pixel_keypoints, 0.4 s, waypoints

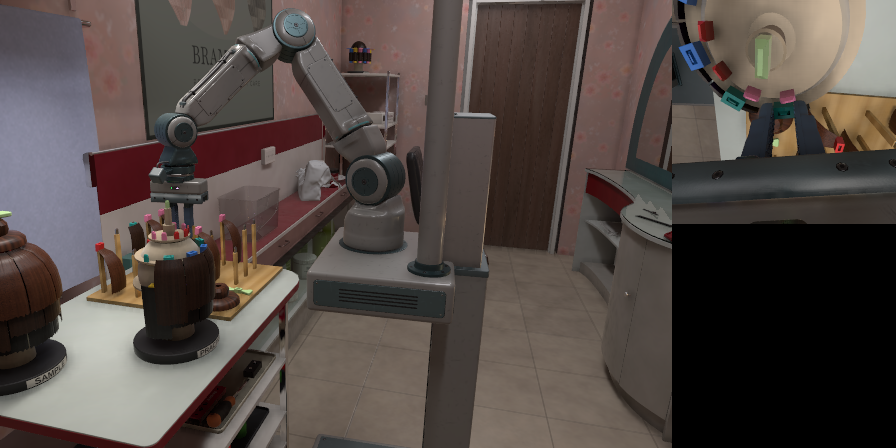R -340 20 1098, -2 96 27, -100 -4 7, 18. Base. Camera 1355, 2 -96 -27

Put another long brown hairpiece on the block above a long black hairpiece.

R343433500358514500335512501 B500500500
